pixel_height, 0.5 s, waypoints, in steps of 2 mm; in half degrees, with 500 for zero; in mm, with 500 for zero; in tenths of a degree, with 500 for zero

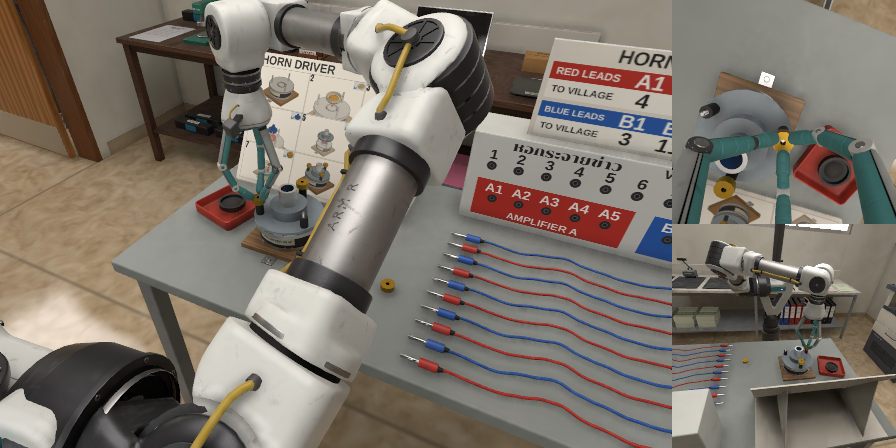R -148 455 684, 0 100 1, -81 0 59, 13, tips 0 -13 199, 11 6 200, -12 6 199. Base. Camera 1385, 0 61 79, 100 0 0

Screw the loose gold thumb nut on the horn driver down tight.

R256190467499454500499t500500500i498503500m501499500 B500500500
